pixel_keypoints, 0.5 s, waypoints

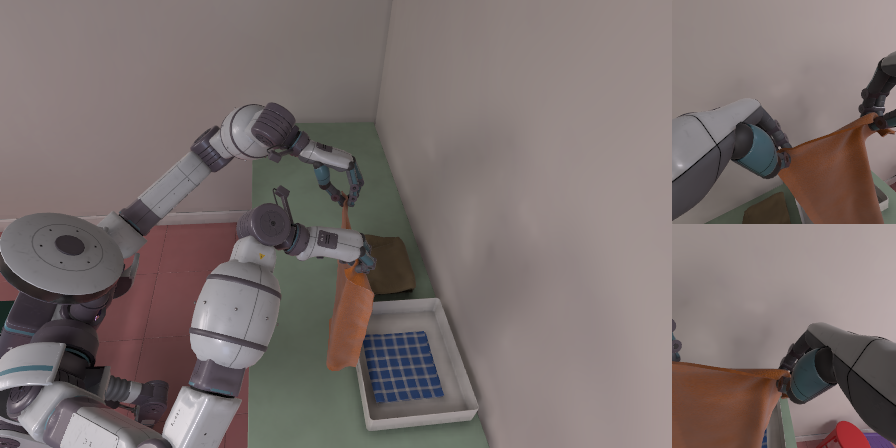R 42 84 992, 31 44 85, 94 0 -34, 0, tips 23 52 151, 29 72 154, 6 69 153. L 22 -62 1113, 25 83 50, -97 22 13, 0, tips 22 -53 151, 30 -72 155, 6 -69 153. Base. Camera 1371, 6 -72 -69

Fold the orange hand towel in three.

R502522501512554502523554500t501516494i500485494m500495498 L495400501t503483493i499516493m500505498 B500500500
